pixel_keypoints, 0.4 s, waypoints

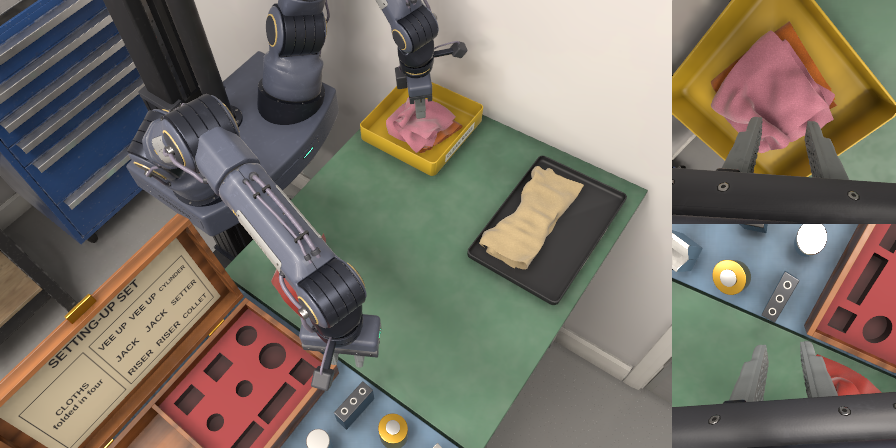R 17 211 954, 10 55 83, -98 -7 17, 30. L 184 -264 1337, 16 46 87, 6 88 -48, 40. Camera 1091, -10 -55 -83

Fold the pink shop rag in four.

R502651500 L573268507581337506566313506
